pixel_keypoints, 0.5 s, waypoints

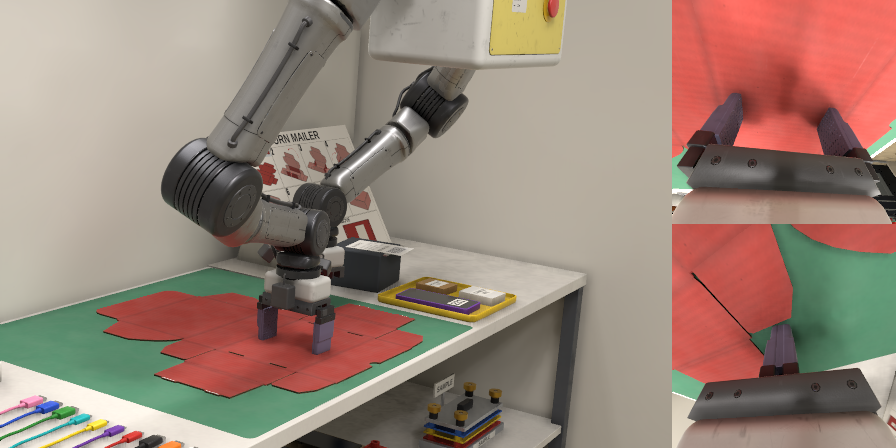R -39 136 2005, -6 98 20, -66 -19 73, 0. L -66 180 1770, -6 98 20, 83 16 -53, 93. Camera 546, 7 -98 -20

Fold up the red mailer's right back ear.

R478512494478612494471608494 L461569500488691500427667501
